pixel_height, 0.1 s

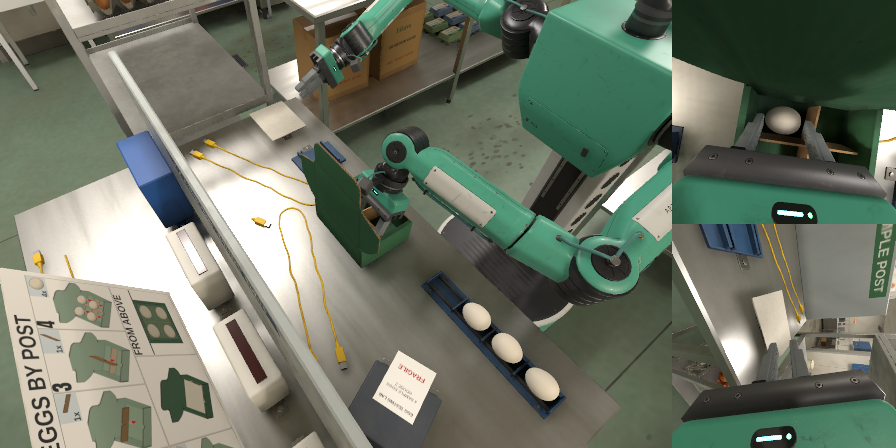R -108 640 936, -75 42 -51, -35 -91 -23, 17. L 48 676 480, -35 90 -24, -57 0 82, 58. Base. Camera 726, -2 81 59, 100 2 0

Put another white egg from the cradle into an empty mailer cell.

R301090086 L365222074500501500505 B500500500
